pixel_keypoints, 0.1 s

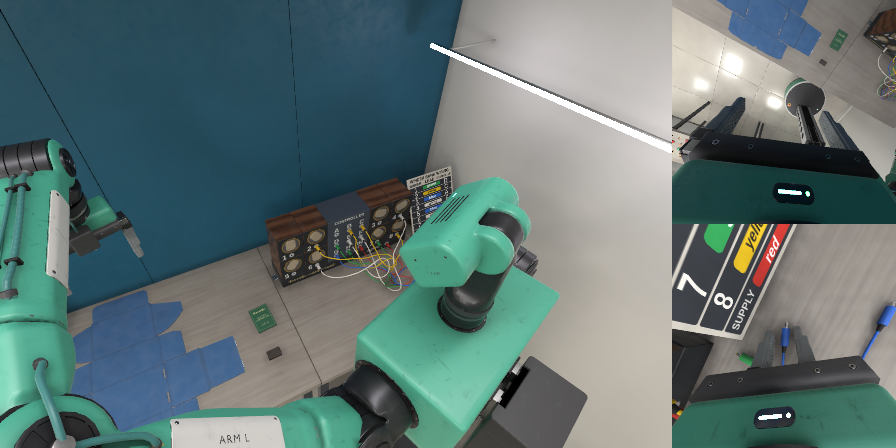R 425 107 1702, 21 32 92, 89 32 -32, 29. L -403 76 633, -1 71 70, 71 -49 50, 110. Base. Camera 1283, 1 -71 -70

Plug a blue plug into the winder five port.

R590522500585530500595535500 L233489500304535500226596500 B500500500
